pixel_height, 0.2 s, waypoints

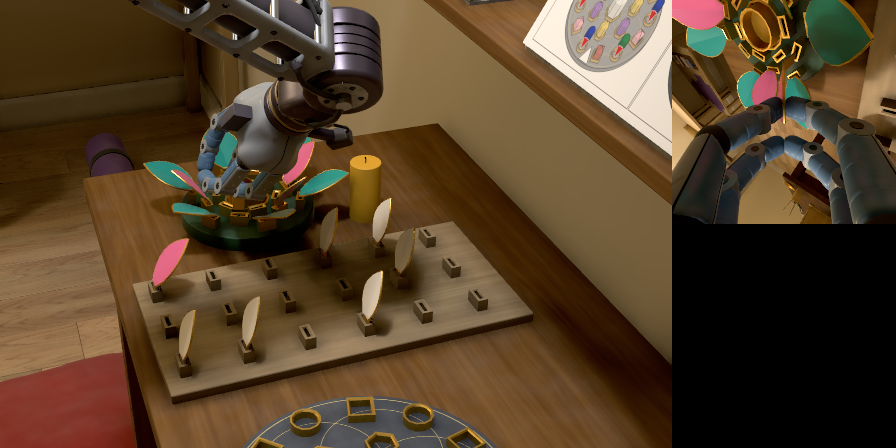R -126 565 1029, -52 72 46, 10 58 -81, 0, tips 18 -6 147, 18 7 147, -18 6 146, -18 -6 145. Base. Camera 678, 0 52 85, 100 0 0

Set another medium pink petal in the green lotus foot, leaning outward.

R222175108500501501500t500508496i500490495m500492496r500508496 B500500500
